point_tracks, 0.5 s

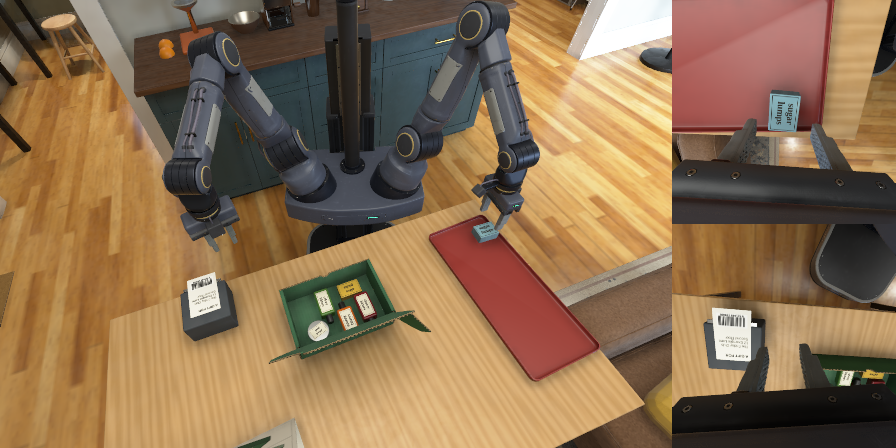R -272 44 866, 7 60 80, 87 -43 25, 35. L 442 -21 1012, 6 62 78, -29 -74 61, 63. Base. Camera 901, -6 -62 -78
0: (205.8, 209.9, 0.770)
1: (212.4, 246.0, 0.859)
2: (233.9, 236.0, 0.873)
10: (503.6, 185.9, 0.919)
11: (482.7, 205.2, 1.038)
12: (498.9, 226.4, 0.987)
base: (0.000, 0.000, 0.000)

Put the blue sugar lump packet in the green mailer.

0: (205.8, 209.9, 0.770)
1: (212.5, 246.1, 0.859)
2: (234.0, 236.0, 0.873)
10: (497.9, 199.9, 0.960)
11: (478.4, 216.9, 1.079)
12: (493.7, 237.9, 1.028)
